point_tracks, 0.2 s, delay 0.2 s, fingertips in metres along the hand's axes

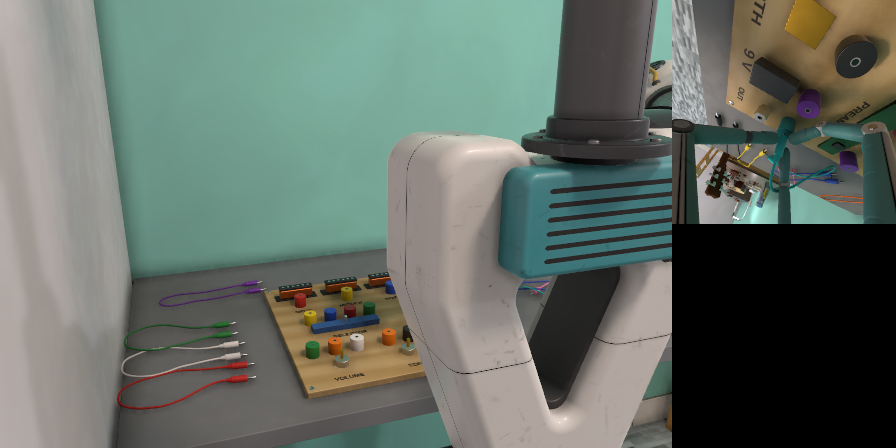R 307 176 1025, 53 74 42, -30 -30 91, 14, tips 0 -14 167, 11 8 167, -11 7 167. Base. Camera 516, -1 -95 -31
0: (469.4, 271.5, 0.975)
1: (501.5, 319.7, 1.009)
2: (491.2, 311.6, 1.040)
3 thumb: (0.000, -0.014, 0.167)
4 index: (0.011, 0.008, 0.167)
5 middle: (-0.011, 0.007, 0.167)
base: (0.000, 0.000, 0.000)

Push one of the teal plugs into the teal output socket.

0: (486.8, 257.3, 0.973)
1: (500.3, 317.3, 1.002)
2: (489.2, 308.6, 1.035)
3 thumb: (0.000, -0.015, 0.168)
4 index: (0.013, 0.007, 0.168)
5 middle: (-0.012, 0.007, 0.168)
